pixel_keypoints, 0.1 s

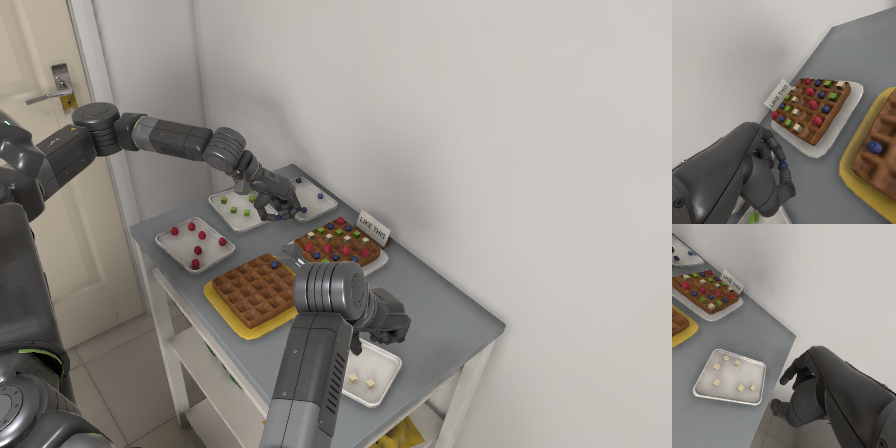R 47 181 816, -7 77 64, 74 -39 55, 12, tips 15 27 125, 15 66 126, 6 44 74, -10 40 66, -22 39 60. L -131 -8 1214, -4 76 65, -96 14 -23, 2, tips 17 -34 106, 18 -58 108, 7 -44 70, -10 -41 62, -22 -39 56. Base. Camera 827, 6 -77 -63

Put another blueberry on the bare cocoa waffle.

R538592500523679502536665499t500500500i500500500m500500500r500500500l500500500 L431450466430515468436513467t500500499i500502499m500500501r500500500l501500501 B500500500
